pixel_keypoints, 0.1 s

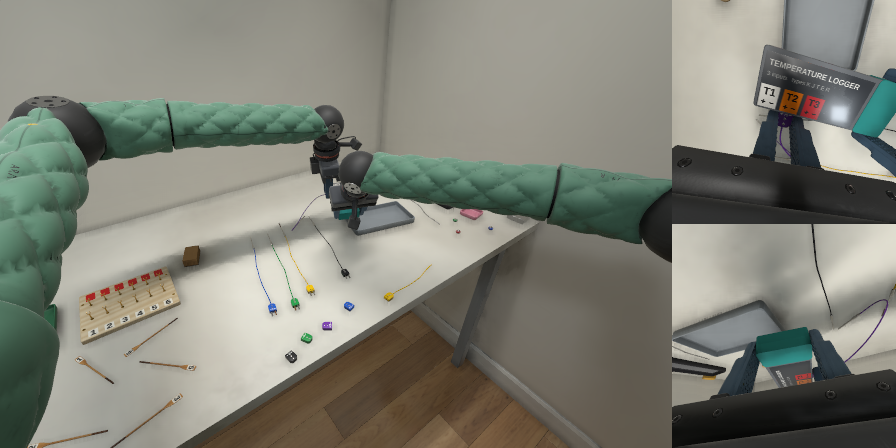R 35 -32 853, -7 36 93, -98 14 -13, 58. L -22 -93 913, 1 71 70, 21 69 -70, 15. Camera 1321, 0 -83 -55

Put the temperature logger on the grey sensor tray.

R516451501524479500499484502 L488397498491454503489448492
